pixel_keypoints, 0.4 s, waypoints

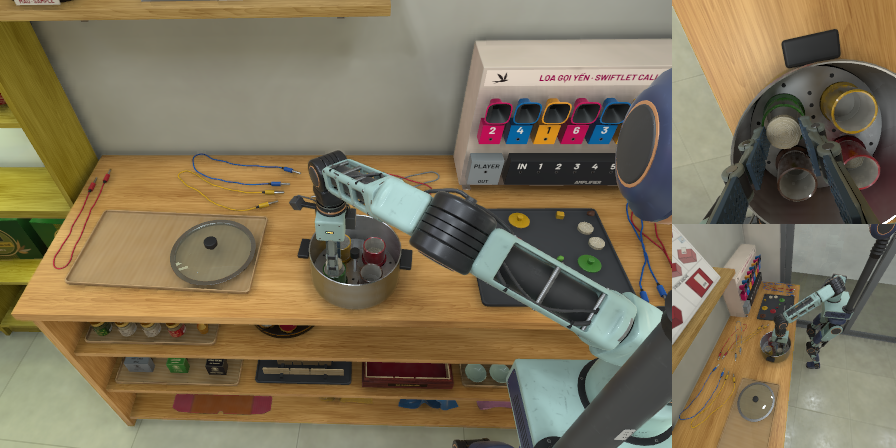R -4 85 1153, 3 68 74, 10 -74 67, 39. Base. Camera 1006, -3 -68 -73

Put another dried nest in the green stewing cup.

R496507508496569510499544505
